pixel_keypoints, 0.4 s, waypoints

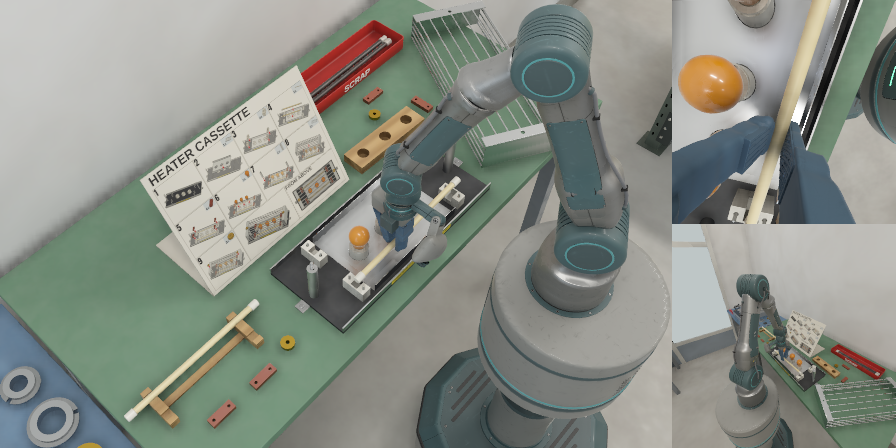R 133 38 1551, 5 54 84, 73 55 -40, 12. Base. Camera 1347, -2 -58 -82

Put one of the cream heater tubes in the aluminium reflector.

R562481504557522503566532504 B500500500
